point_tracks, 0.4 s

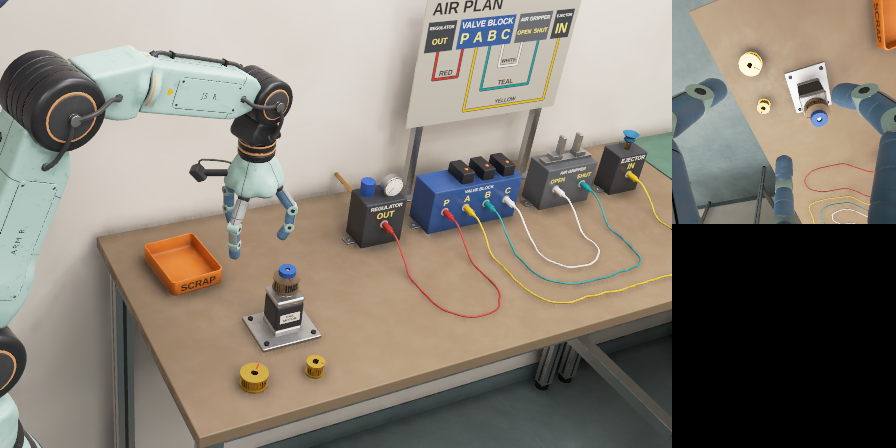R -142 14 1561, -11 83 55, 34 -49 80, 93, tips 0 -60 146, 45 26 147, -45 26 147. Base. Camera 2031, 11 -83 -55
0: (254.1, 168.9, 1.495)
1: (235.0, 248.7, 1.516)
2: (263.1, 214.7, 1.607)
3: (0.000, -0.060, 0.146)
4: (0.045, 0.026, 0.147)
5: (-0.045, 0.026, 0.147)
base: (0.000, 0.000, 0.000)

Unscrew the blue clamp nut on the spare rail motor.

0: (267.4, 165.0, 1.517)
1: (242.5, 233.8, 1.559)
2: (281.1, 219.6, 1.607)
3: (0.000, -0.046, 0.146)
4: (0.029, 0.017, 0.147)
5: (-0.029, 0.017, 0.147)
